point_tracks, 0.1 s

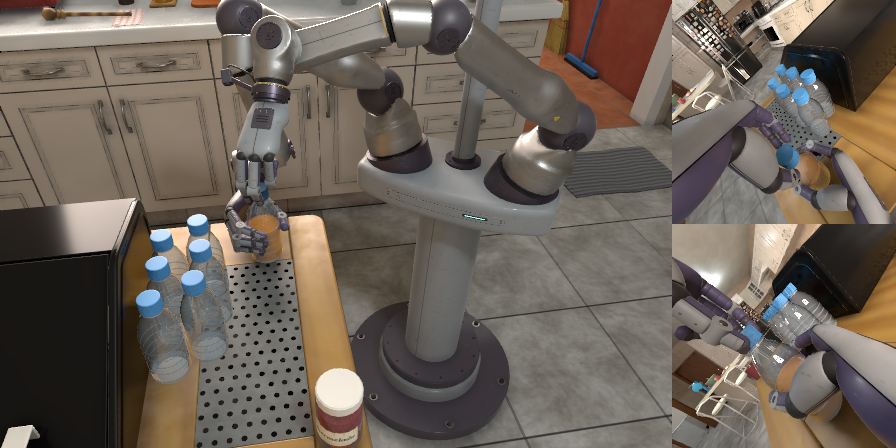R -119 14 947, 70 50 -50, -71 44 -55, 34, tips 17 25 136, 25 78 137, 6 75 137, -14 80 133. L -139 -64 906, -2 78 62, 15 -61 78, 43, tips 16 -22 137, 25 -81 138, 6 -81 138, -11 -31 88. Camera 1491, -1 -78 -62
0: (231.9, 199.8, 1.007)
1: (282.0, 224.3, 0.962)
2: (259.2, 237.5, 0.932)
3: (0.017, 0.025, 0.136)
4: (0.025, 0.078, 0.137)
5: (0.006, 0.075, 0.137)
6: (-0.014, 0.080, 0.133)
10: (251.3, 126.4, 0.832)
11: (261.7, 177.6, 0.931)
12: (252.3, 197.2, 0.882)
13: (0.016, -0.022, 0.137)
14: (0.025, -0.081, 0.138)
15: (0.006, -0.081, 0.138)
16: (-0.011, -0.031, 0.088)

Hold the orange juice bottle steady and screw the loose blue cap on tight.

0: (231.9, 199.8, 1.007)
1: (278.9, 226.0, 0.958)
2: (262.4, 235.7, 0.936)
3: (0.018, 0.052, 0.129)
4: (0.026, 0.066, 0.135)
5: (0.005, 0.063, 0.133)
6: (-0.015, 0.075, 0.132)
10: (251.3, 126.5, 0.832)
11: (261.1, 179.0, 0.927)
12: (253.0, 195.9, 0.885)
13: (0.016, -0.028, 0.137)
14: (0.024, -0.075, 0.138)
15: (0.005, -0.076, 0.138)
